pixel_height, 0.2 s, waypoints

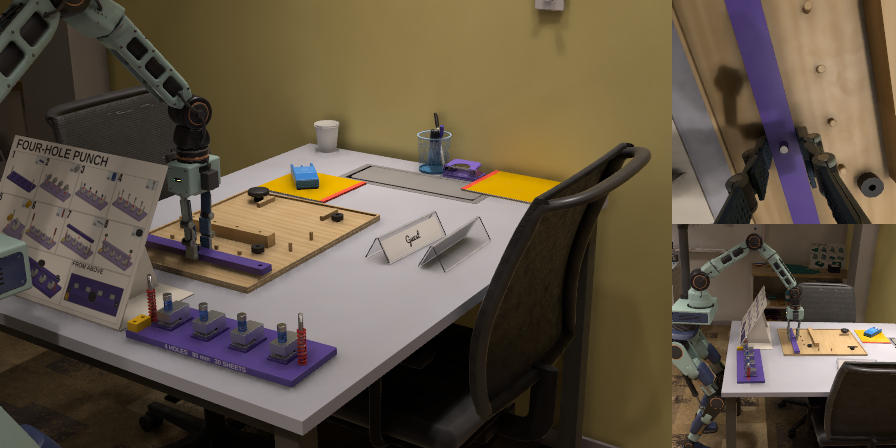R -295 725 1888, -1 100 0, 56 0 83, 32. Base. Camera 762, -1 34 94, 100 2 0

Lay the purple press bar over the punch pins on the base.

R196223084500500500491 B500500500
